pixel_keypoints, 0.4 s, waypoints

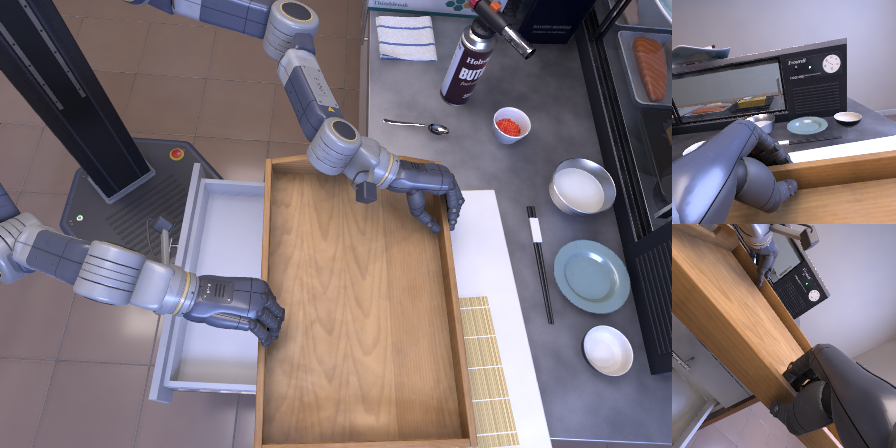R -109 148 718, 30 60 74, 95 -22 -21, 6, tips 16 32 124, 22 53 125, 4 53 126, -12 55 122, -27 55 109. L 186 -1 797, 42 73 54, -91 36 21, 7, tips 13 -30 124, 20 -52 125, 3 -52 125, -12 -53 122, -28 -64 109. Camera 1637, 6 -41 -91

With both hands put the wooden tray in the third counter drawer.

R315598475357659476368656477t505537482i497482491m500489494r501491495l501500500 L525429479548517478559510480t509460480i498520490m502508496r501508496l500502500
